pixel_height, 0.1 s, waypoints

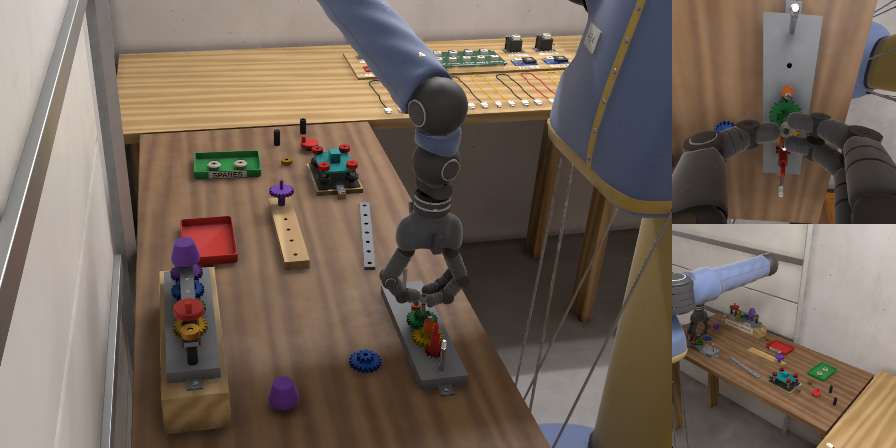R 166 838 1194, -1 100 -1, 98 1 19, 5, tips 0 -16 159, 15 12 160, -15 11 160. Base. Camera 915, 1 50 87, 100 -2 0

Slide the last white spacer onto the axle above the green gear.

R421298080500500513499i500500500m500500500 B500500500
